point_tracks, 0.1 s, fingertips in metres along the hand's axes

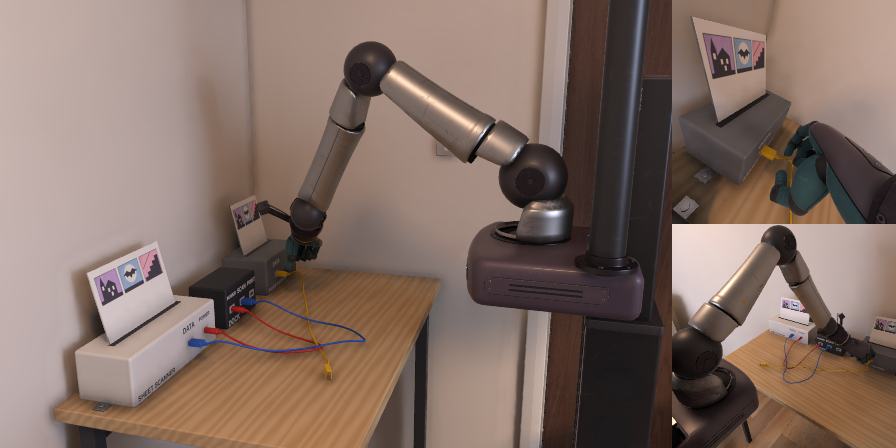R -113 105 1593, -29 86 42, 18 -38 91, 11, tips 18 28 106, 18 66 108, 6 44 74, -10 41 64, -22 39 59. Base. Camera 551, -1 -97 -24
0: (301.7, 223.6, 1.543)
1: (287.0, 269.0, 1.579)
2: (290.1, 263.3, 1.607)
3 thumb: (0.018, 0.028, 0.106)
4 index: (0.018, 0.066, 0.108)
5 middle: (0.006, 0.044, 0.074)
6 ring: (-0.010, 0.041, 0.064)
7 little: (-0.022, 0.039, 0.059)
base: (0.000, 0.000, 0.000)

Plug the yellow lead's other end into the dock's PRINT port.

0: (307.9, 224.3, 1.488)
1: (293.4, 270.0, 1.531)
2: (294.2, 262.9, 1.558)
3 thumb: (0.017, 0.028, 0.106)
4 index: (0.018, 0.065, 0.108)
6 ring: (-0.010, 0.041, 0.065)
7 little: (-0.021, 0.040, 0.059)
